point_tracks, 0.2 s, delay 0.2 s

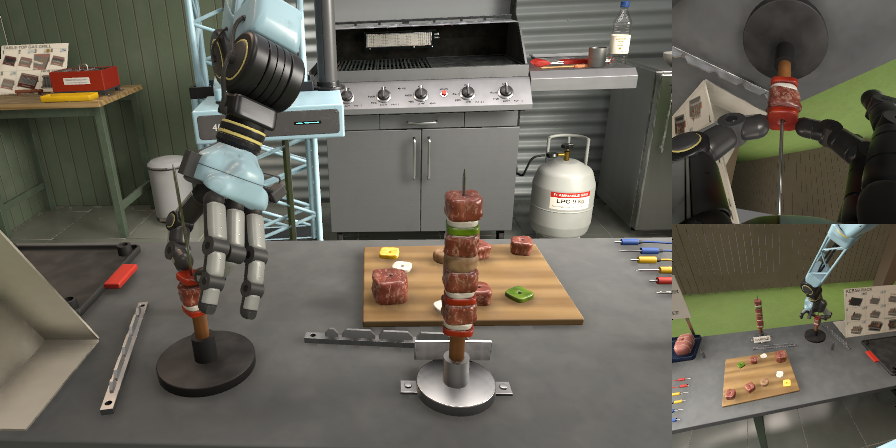R -188 66 735, -34 94 3, 67 26 -70, 27, tips 0 -28 158, 30 94 176, 0 22 160, -30 95 176. Base. Camera 1278, -5 -92 -38
0: (221.8, 186.9, 0.731)
1: (182.6, 268.0, 0.751)
2: (200.2, 279.7, 0.718)
3: (0.000, -0.028, 0.158)
4: (0.030, 0.094, 0.176)
5: (0.000, 0.022, 0.160)
6: (-0.030, 0.095, 0.176)
base: (0.000, 0.000, 0.000)

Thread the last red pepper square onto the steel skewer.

0: (222.0, 192.3, 0.735)
1: (185.6, 274.5, 0.750)
2: (197.7, 282.7, 0.727)
3: (0.000, -0.027, 0.158)
4: (0.030, 0.095, 0.176)
5: (0.000, 0.020, 0.160)
